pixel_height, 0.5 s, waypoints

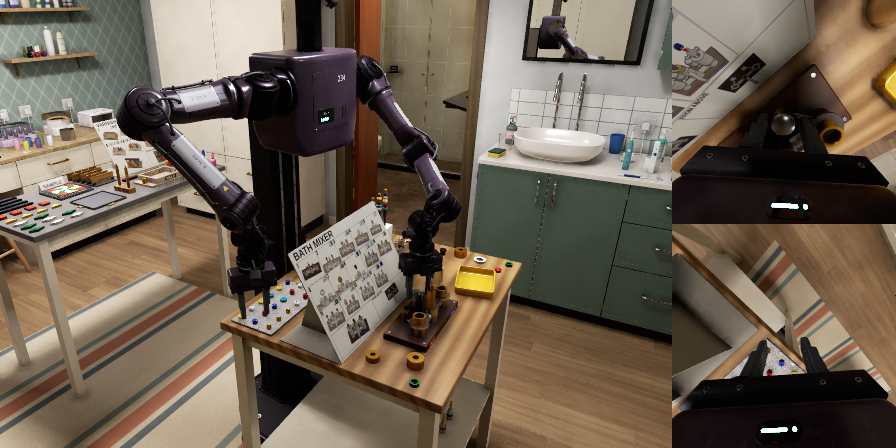R -208 703 1088, 0 100 1, -94 0 -35, 47. L 226 749 1245, 0 100 1, 97 0 24, 45. Base. Camera 814, 0 40 92, 100 1 0

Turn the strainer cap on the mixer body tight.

R254310111500500500500 L417292065500410500484 B501500500
